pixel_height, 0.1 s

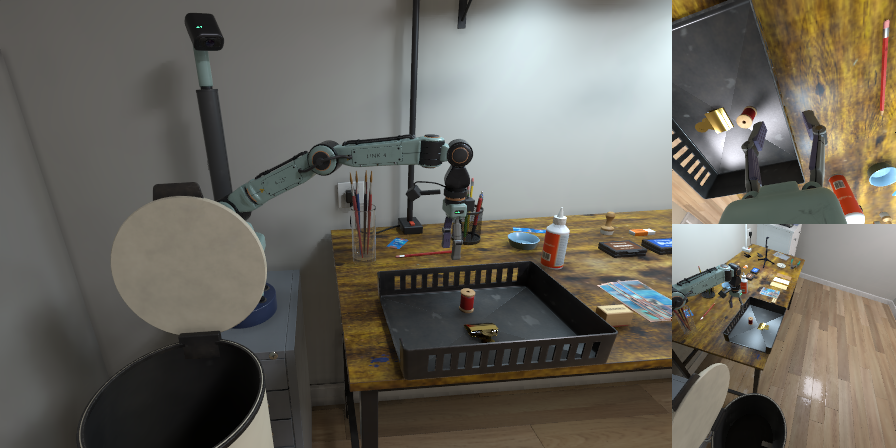R 231 347 732, -1 100 0, -7 0 100, 48. Camera 458, -2 36 93, 100 4 0

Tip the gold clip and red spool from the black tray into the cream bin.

R455251099500500499500
